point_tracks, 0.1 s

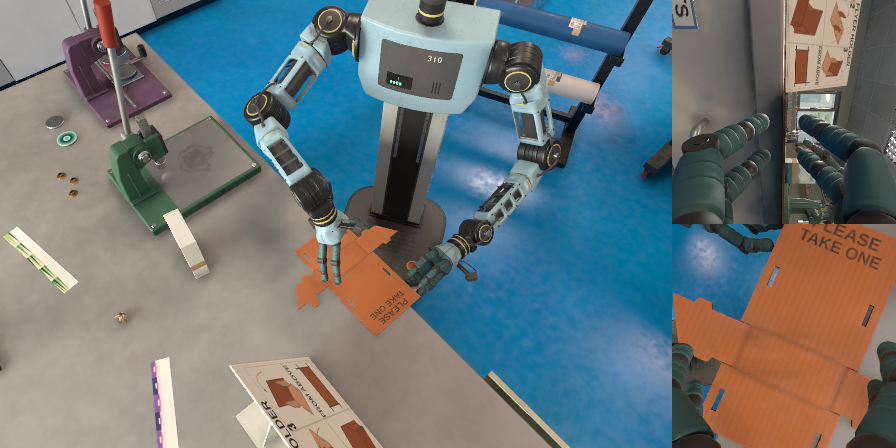R 26 70 1170, 37 63 68, -42 77 -49, 112, tips 19 -82 121, 19 83 121, -19 83 121, -19 -82 122. L 197 141 1174, -76 54 -36, 1 -55 -84, 25, tips 19 20 131, 19 -21 131, -19 -21 131, -19 21 131. Base. Camera 1060, 1 -55 -84
0: (327.1, 220.4, 1.088)
1: (356.6, 230.7, 1.202)
2: (334.6, 273.9, 1.138)
3: (0.019, -0.082, 0.121)
4: (0.019, 0.083, 0.121)
5: (-0.019, 0.083, 0.121)
6: (-0.019, -0.082, 0.122)
10: (449.0, 252.9, 1.217)
11: (417.2, 276.5, 1.155)
12: (414.5, 284.7, 1.193)
13: (0.019, 0.020, 0.131)
14: (0.019, -0.021, 0.131)
15: (-0.019, -0.021, 0.131)
16: (-0.019, 0.021, 0.131)
base: (0.000, 0.000, 0.000)

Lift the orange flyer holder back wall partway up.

0: (315.9, 217.8, 1.090)
1: (353.4, 229.8, 1.190)
2: (325.3, 271.9, 1.136)
3: (0.019, -0.070, 0.129)
4: (0.019, 0.073, 0.127)
5: (-0.019, 0.073, 0.127)
6: (-0.019, -0.073, 0.127)
10: (444.8, 259.0, 1.207)
11: (412.5, 284.4, 1.149)
12: (410.5, 290.8, 1.178)
13: (0.019, 0.015, 0.131)
14: (0.019, -0.016, 0.131)
15: (-0.019, -0.016, 0.131)
16: (-0.019, 0.016, 0.131)
